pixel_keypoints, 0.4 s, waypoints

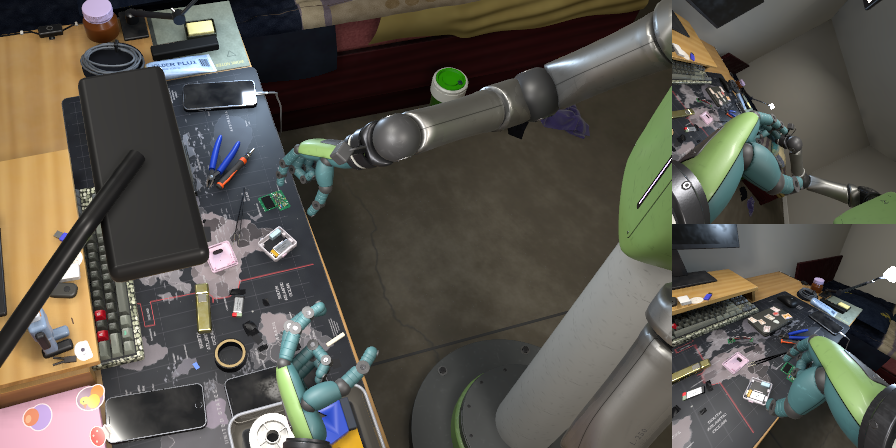R -66 -51 1259, -41 74 54, -68 -64 36, 44, tips 15 7 124, 15 87 125, 6 44 75, -10 40 66, -22 39 60. L 8 139 929, 66 -72 22, 75 59 -32, 72, tips 15 -4 124, 24 -90 125, 7 -90 125, -10 -40 66, -22 -39 60. Camera 1144, 7 -55 -83

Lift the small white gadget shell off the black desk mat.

R470427533459520536437489534t500500500i500500500m501500500r500500499l500499500 L441772500534699499478628501t500500500i500500500m500500500r500500500l500500500
